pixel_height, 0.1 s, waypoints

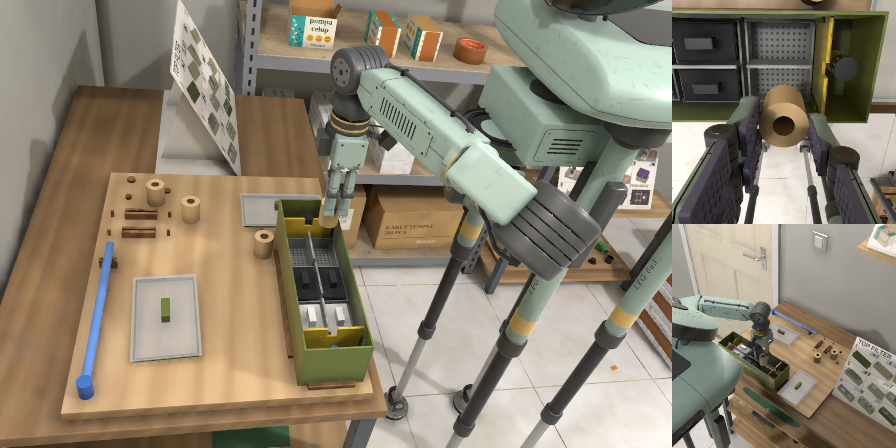R 93 592 788, 0 100 0, -18 0 98, 34. Base. Camera 779, 10 63 77, 99 -16 0

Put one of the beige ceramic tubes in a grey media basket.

R332201179500500500466 B500500500
